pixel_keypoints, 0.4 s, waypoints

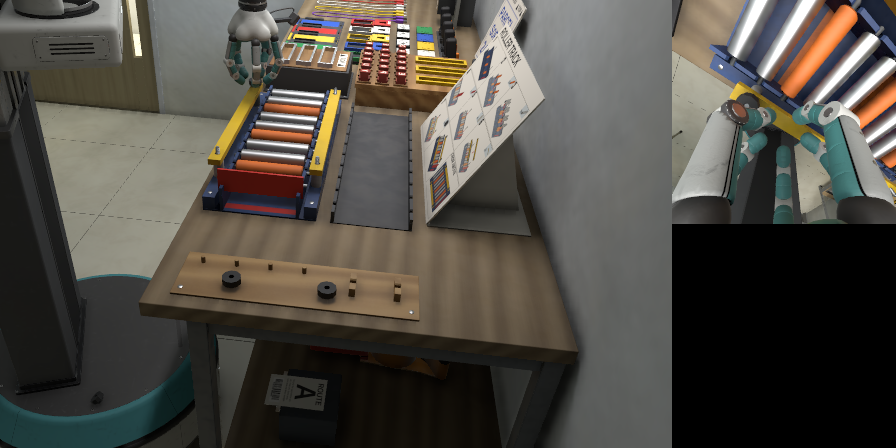R -183 -329 1354, -6 82 56, -40 50 -77, 41, tips 0 -28 146, 27 -8 146, 17 23 146, -17 23 147, -27 -9 146. Base. Camera 1425, 6 -82 -56

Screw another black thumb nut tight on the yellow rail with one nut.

R413226414415303424412322414t500500501i500500500m500500500r500501499l500499500 B500500500
